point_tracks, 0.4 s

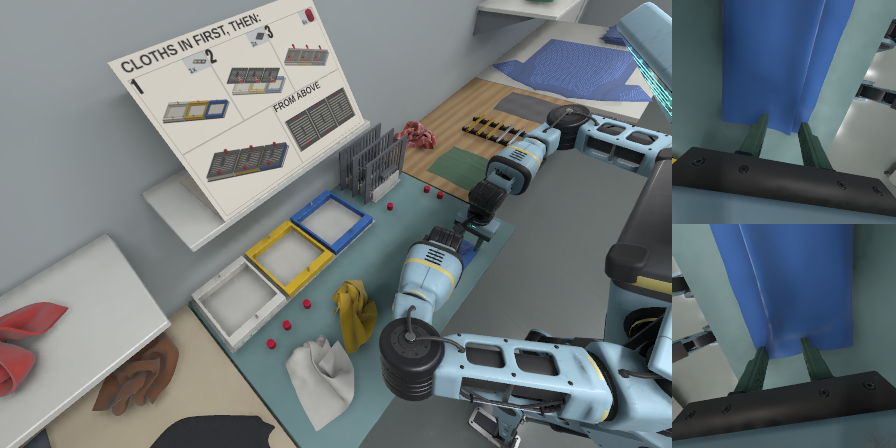R 424 61 959, 9 64 76, -72 -49 50, 46. L 271 181 857, 9 65 76, 72 49 -50, 42. Base. Camera 821, -9 -64 -76
0: (477.5, 217.3, 0.868)
1: (477.1, 247.3, 0.943)
2: (457.9, 236.6, 0.976)
10: (436.6, 263.3, 0.767)
11: (439.0, 292.7, 0.842)
12: (420.1, 279.9, 0.873)
base: (0.000, 0.000, 0.000)

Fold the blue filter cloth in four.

0: (477.4, 217.8, 0.869)
1: (477.3, 247.7, 0.944)
2: (458.0, 237.1, 0.977)
10: (436.1, 264.9, 0.774)
11: (438.6, 293.9, 0.849)
12: (419.8, 281.2, 0.880)
